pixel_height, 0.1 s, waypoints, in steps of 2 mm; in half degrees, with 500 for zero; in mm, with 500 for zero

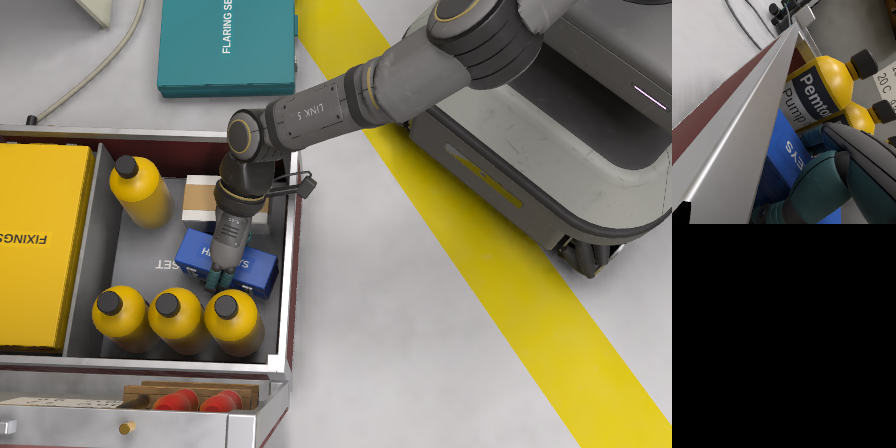R -152 962 306, -21 98 -4, -30 -10 -95, 45, tips 13 8 104, 17 67 105, 4 66 105. Camera 1047, 0 93 36, 100 0 0

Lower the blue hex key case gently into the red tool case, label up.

R226266042501500500486t500502500i500499500m500499500
